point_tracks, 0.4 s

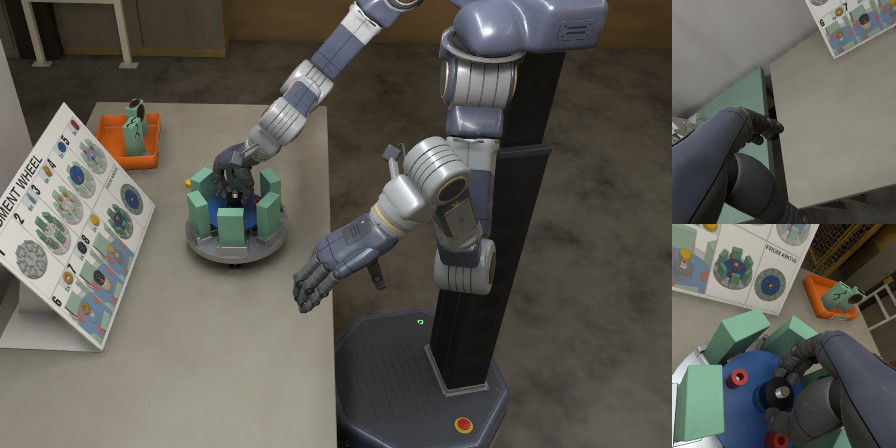R -205 -58 1399, -3 77 64, -84 -36 40, 30, tips 15 24 124, 24 69 125, 6 68 125, -11 43 56, -22 42 51. L 8 94 998, -4 76 64, 98 -11 19, 96, tips 15 12 123, 21 -106 124, 4 -106 125, -13 -107 122, -28 -104 102. Base. Camera 987, 4 -76 -64
0: (230.4, 145.1, 1.322)
1: (244.0, 198.8, 1.389)
2: (225.0, 190.4, 1.409)
3: (0.015, 0.024, 0.124)
4: (0.024, 0.069, 0.125)
5: (0.006, 0.068, 0.125)
6: (-0.011, 0.043, 0.056)
7: (-0.022, 0.042, 0.051)
10: (344.0, 224.4, 0.921)
11: (378.5, 282.1, 1.009)
12: (301.0, 292.4, 0.987)
13: (0.015, 0.012, 0.123)
14: (0.021, -0.106, 0.124)
15: (0.004, -0.106, 0.125)
16: (-0.013, -0.107, 0.122)
17: (-0.028, -0.104, 0.102)
base: (0.000, 0.000, 0.000)

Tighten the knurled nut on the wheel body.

0: (230.7, 145.2, 1.321)
1: (244.4, 198.8, 1.388)
2: (224.7, 190.6, 1.407)
3: (0.015, 0.023, 0.124)
4: (0.024, 0.070, 0.125)
5: (0.006, 0.069, 0.125)
7: (-0.022, 0.042, 0.050)
10: (344.2, 224.5, 0.920)
11: (378.8, 282.2, 1.009)
12: (301.2, 292.6, 0.987)
